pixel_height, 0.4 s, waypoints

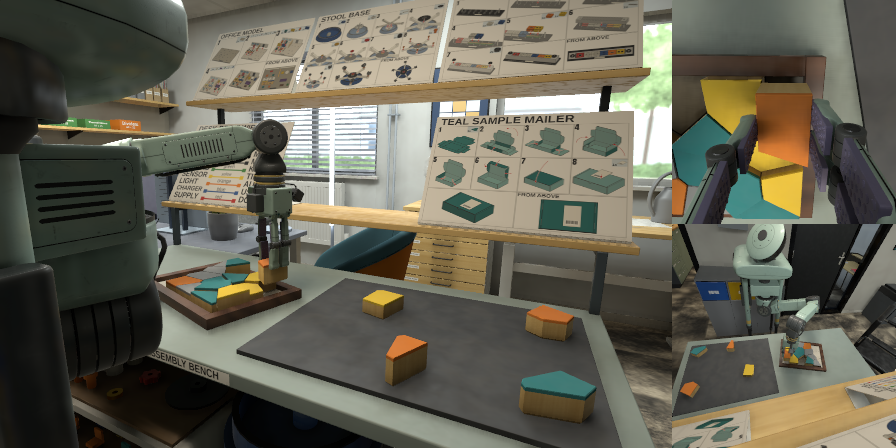R -134 214 779, 0 100 0, 72 0 -69, 39. Base. Camera 310, 0 18 98, 100 -1 0

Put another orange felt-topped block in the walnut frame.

R270268070500501500461 B500500500
